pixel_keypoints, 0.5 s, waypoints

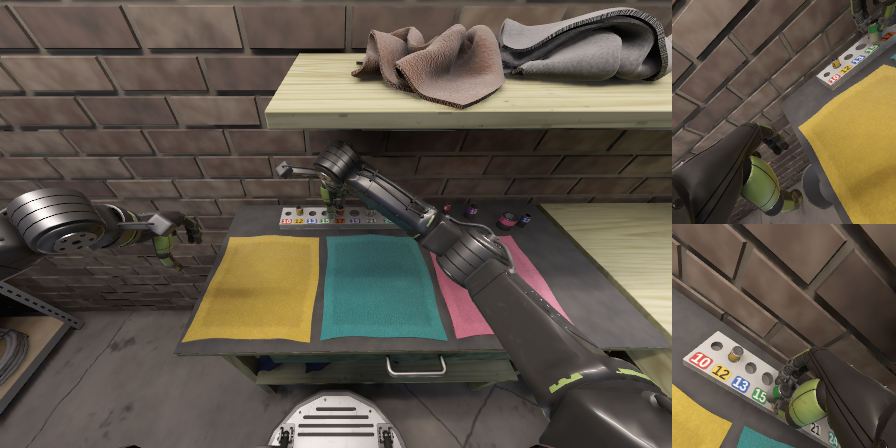R -15 -45 619, -1 71 70, 1 -70 71, 15, tips 15 31 123, 24 61 125, 6 62 125, -10 43 56, -22 42 51. L -328 60 491, -1 71 71, 0 71 -71, 60, tips 15 -9 124, 24 -84 125, 6 -84 125, -10 -40 66, -22 -39 60. Base. Head 0 45. Camera 1278, 0 -71 -71

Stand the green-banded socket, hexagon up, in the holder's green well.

R487413551488471554489464537t500514496i499493498m500492497r500500500l501499501 L320478499341564495359517504t500500500i500500500m500500500r500500500l500500500 B500500500 E499500
